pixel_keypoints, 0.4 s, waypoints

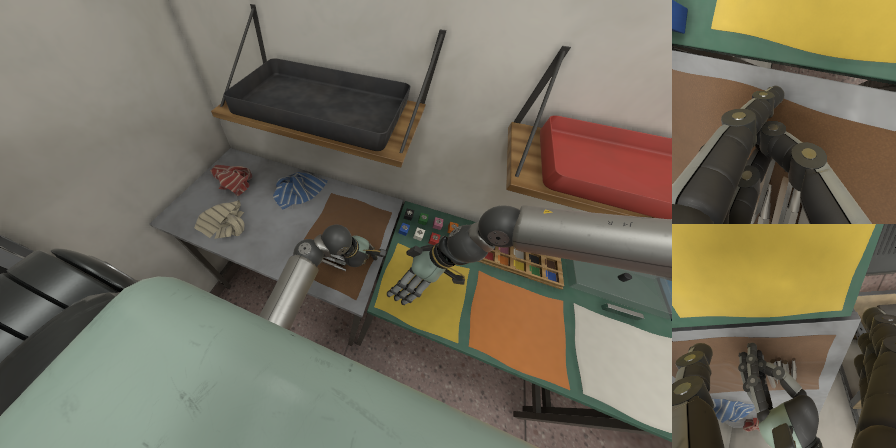R 197 142 695, -32 44 84, -39 75 -53, 126, tips 0 -75 145, 23 74 147, 0 74 147, -23 74 147. L 102 115 808, 43 32 84, -24 94 -24, 0, tips 0 -25 137, 23 -9 155, 0 -33 156, -23 -9 156. Base. Head 23 54. Camera 756, 0 -58 -81

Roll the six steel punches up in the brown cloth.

R594553500573541500561607500 L511535505t500495494i500500500m500511499r500500500 B500500500 E499500
